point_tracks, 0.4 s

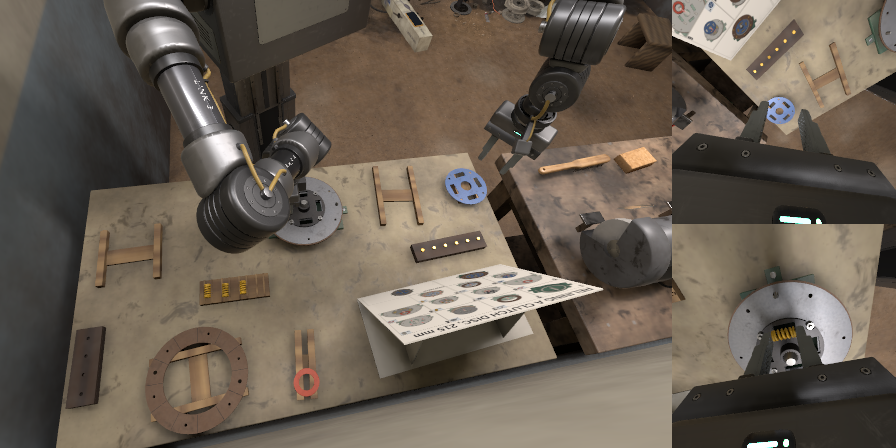R -126 -54 913, -9 45 89, -18 -88 43, 33. L 339 -135 744, -9 45 89, -77 -60 23, 43. Base. Camera 878, 9 -45 -89
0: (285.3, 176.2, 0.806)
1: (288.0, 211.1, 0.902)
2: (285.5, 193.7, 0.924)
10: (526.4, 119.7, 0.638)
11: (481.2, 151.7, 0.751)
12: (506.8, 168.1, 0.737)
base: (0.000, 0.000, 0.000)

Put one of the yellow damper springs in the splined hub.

0: (285.6, 176.9, 0.810)
1: (287.5, 206.1, 0.912)
2: (286.6, 199.6, 0.921)
10: (526.7, 119.4, 0.638)
11: (481.5, 151.4, 0.752)
12: (507.0, 167.8, 0.738)
